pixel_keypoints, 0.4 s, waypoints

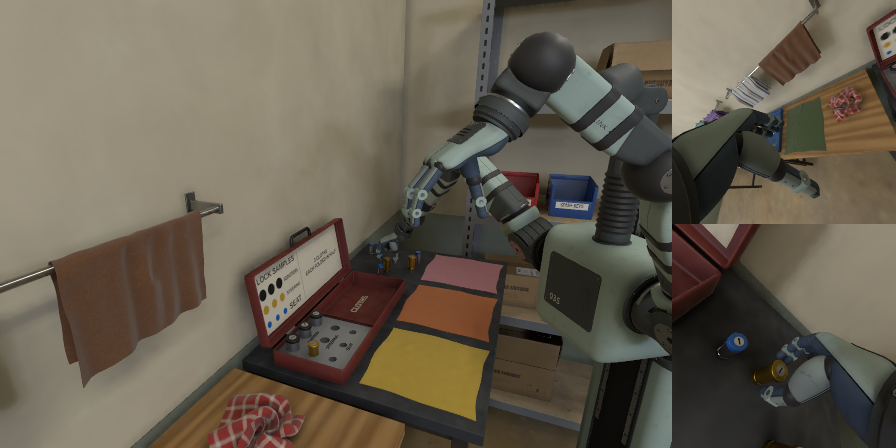R 189 129 1450, 2 95 30, -76 -18 62, 43, tips 12 12 104, 20 67 106, 6 68 106, -8 34 56. L 142 -13 508, 2 95 30, 99 -7 14, 81, tips 13 10 103, 18 -89 104, 3 -89 105, -11 -90 102. Base. Camera 616, -2 -95 -30

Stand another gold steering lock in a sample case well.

R551505500555553504545549496t501508500i500491500m500490500r500500500 L615339500645479500571487500 B500500500
